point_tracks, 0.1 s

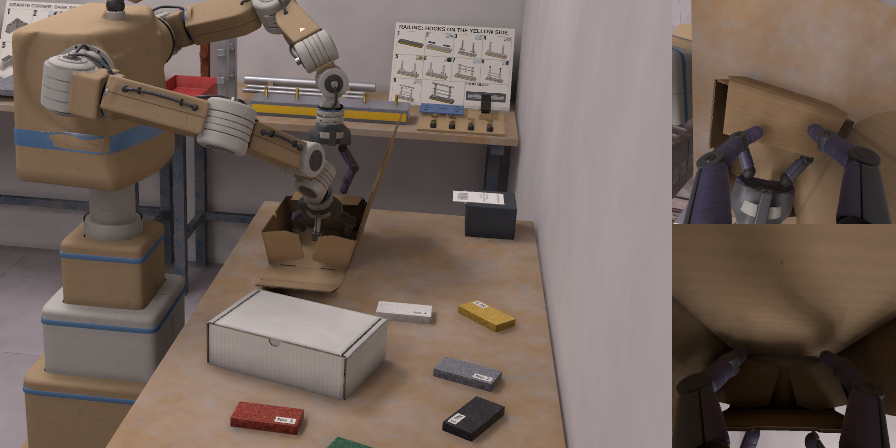R -25 11 2219, 7 43 90, -99 -8 12, 85, tips 0 -52 146, 0 50 146. L -18 -79 2221, -4 95 30, 98 -2 19, 51, tips 0 36 146, 0 -32 146. Base. Camera 786, 3 -94 -34
0: (319.0, 203.5, 2.111)
1: (347.6, 230.1, 2.213)
2: (300.2, 226.2, 2.226)
3: (0.000, -0.052, 0.146)
4: (0.000, 0.050, 0.146)
10: (328.9, 133.2, 2.185)
11: (342.9, 186.6, 2.228)
12: (310.8, 187.1, 2.215)
13: (0.000, 0.036, 0.146)
14: (0.000, -0.032, 0.146)
base: (0.000, 0.000, 0.000)

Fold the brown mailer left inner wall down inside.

0: (319.0, 203.7, 2.111)
1: (347.7, 230.3, 2.213)
2: (300.0, 226.3, 2.226)
3: (0.000, -0.051, 0.146)
10: (329.5, 130.6, 2.191)
11: (338.0, 183.3, 2.239)
12: (315.4, 185.2, 2.214)
13: (0.000, 0.038, 0.146)
14: (0.000, -0.036, 0.146)
